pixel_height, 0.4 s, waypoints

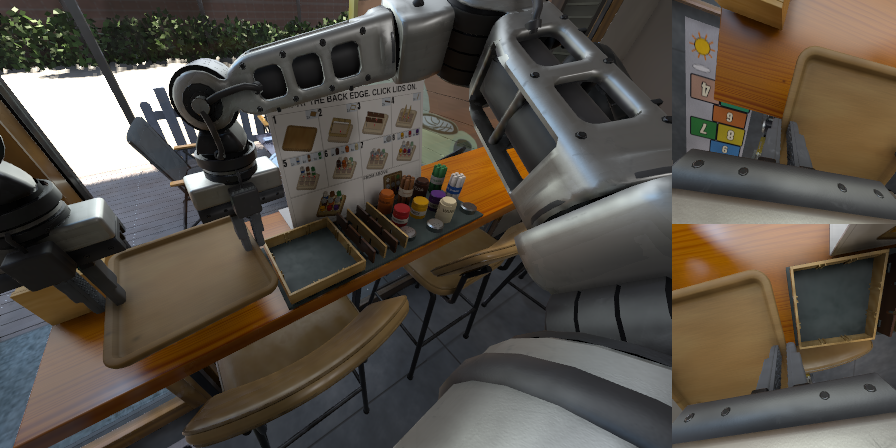R -134 271 282, 0 100 -1, 83 1 56, 10. L -290 270 176, 1 100 0, 83 -1 56, 10. Base. Head -34 40. Camera 412, 0 64 76, 100 0 0

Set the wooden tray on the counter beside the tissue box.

R251239142500500500491 L104297143500500500490 B500500482 E500500
